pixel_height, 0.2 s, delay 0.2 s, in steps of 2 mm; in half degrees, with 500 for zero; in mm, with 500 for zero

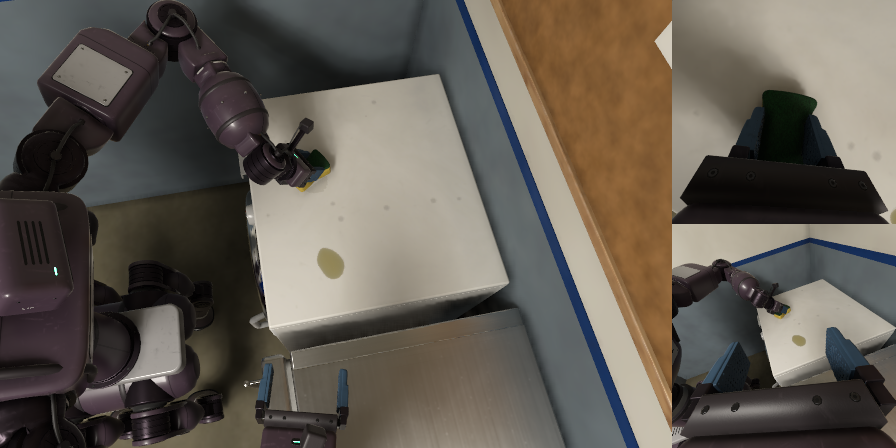R -33 677 32, 6 22 97, 100 2 -7, 94. L -49 964 533, 50 76 40, 63 -1 -77, 46. Camera 1843, 1 93 37, 100 -2 0

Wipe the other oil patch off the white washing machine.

R305377583500500500500 L311169438500500501499
